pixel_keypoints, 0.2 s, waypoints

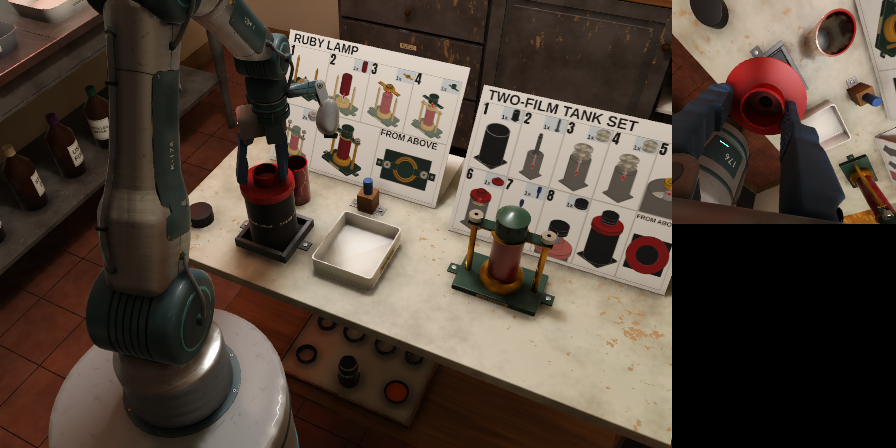R -110 -99 1212, 4 72 70, 97 -18 13, 61. Base. Camera 945, -5 -71 -70

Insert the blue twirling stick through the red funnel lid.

R435315476429400479457392476 B501499500
